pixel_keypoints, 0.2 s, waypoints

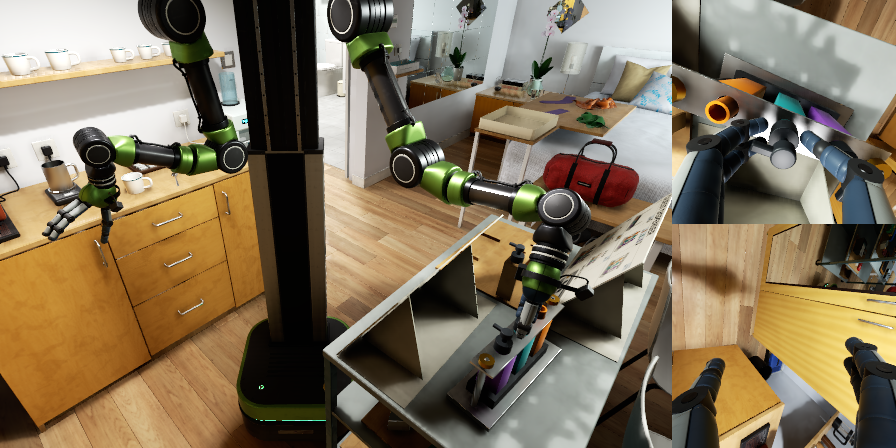R -643 30 988, -45 90 2, -29 -12 -95, 126, tips 0 -75 146, 12 74 147, -12 74 147. L 377 198 787, 0 84 55, -54 46 -70, 35, tips 0 26 145, 12 -25 146, -12 -26 146. Base. Camera 744, 0 -85 -53

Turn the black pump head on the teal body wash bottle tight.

R266453499i500500500m500500500 L702578500694664490677630506t500500500i500500500m500500501 B500500500
